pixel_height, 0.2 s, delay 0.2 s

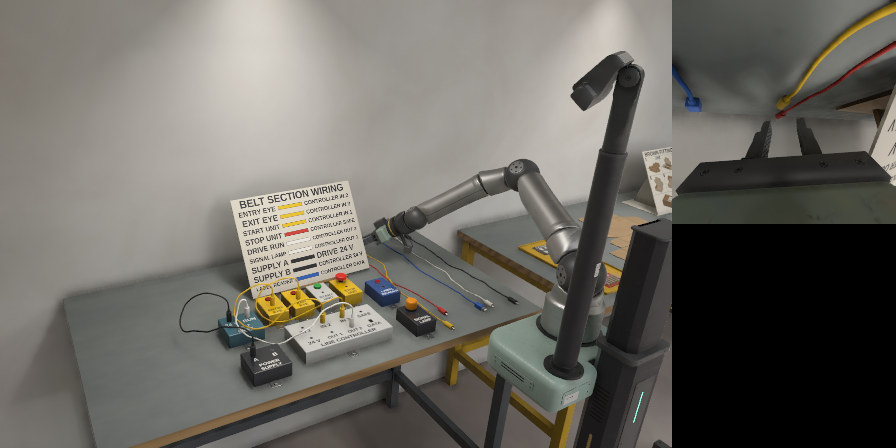R 123 834 1804, -74 57 37, -45 0 -89, 35. Base. Camera 882, 1 39 92, 100 -3 0

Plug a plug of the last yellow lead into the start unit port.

R361248018501501502500 B500500500
